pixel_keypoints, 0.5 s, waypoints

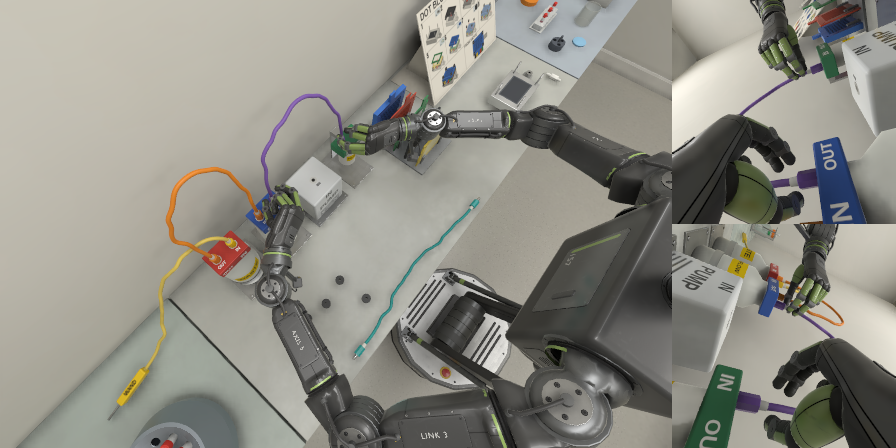R 24 -235 800, -89 -32 32, -45 72 -53, 27, tips 15 25 124, 24 68 125, 6 68 125, -10 41 66, -21 39 60. L -146 -62 709, -54 -70 46, -77 64 6, 28, tips 15 -25 124, 24 -68 125, 6 -68 125, -10 -40 66, -22 -39 60. Base. Camera 1670, -2 -34 -94

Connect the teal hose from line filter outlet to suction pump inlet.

R594383475550376499546401505t500499500i500501500m501501500r500500500l500500500 L468546441442501479461490497t500501500i500500500m500499500r500500500l500500500 B500500500
